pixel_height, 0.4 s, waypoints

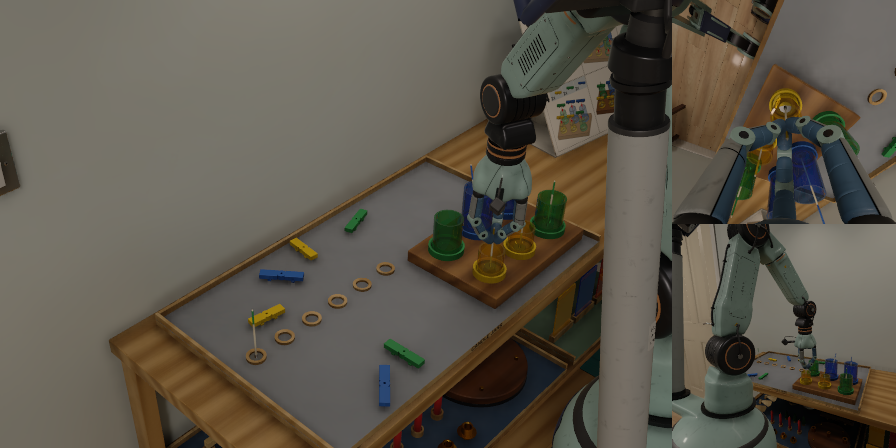R 256 830 1132, 0 100 0, -71 0 70, 0, tips 0 -4 146, 8 5 146, -7 5 146. Base. Camera 948, 0 58 81, 100 1 0

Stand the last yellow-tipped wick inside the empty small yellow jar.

R494237110500500500500t500502498i495498498m505498498 B500500500
